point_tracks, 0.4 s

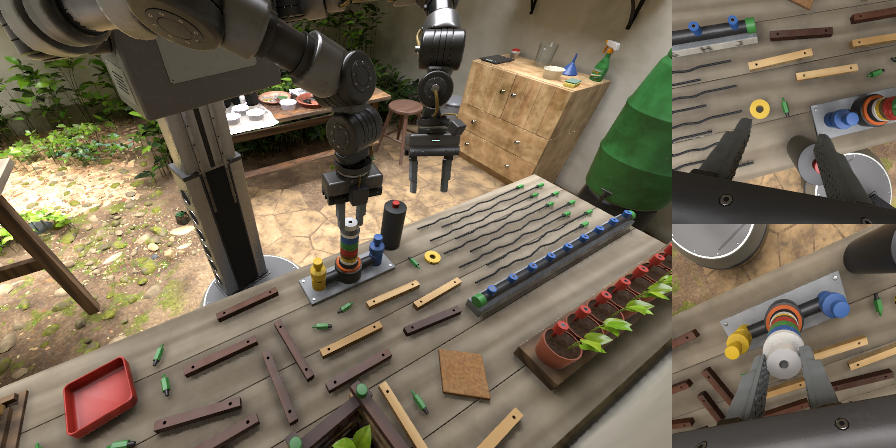R 31 -6 664, 0 74 67, 95 -22 24, 31. L 217 -86 719, 2 96 29, -100 4 -5, 62. Camera 627, 0 -74 -67
0: (351.5, 172.8, 0.584)
1: (338.3, 222.8, 0.658)
2: (360.3, 217.7, 0.670)
10: (431.2, 132.8, 0.684)
11: (410.5, 186.9, 0.717)
12: (445.0, 185.8, 0.721)

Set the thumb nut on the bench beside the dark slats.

0: (347.2, 165.1, 0.566)
1: (341.1, 215.7, 0.644)
2: (350.1, 213.9, 0.649)
10: (415.2, 135.6, 0.677)
11: (392.8, 189.3, 0.712)
12: (428.4, 189.9, 0.711)
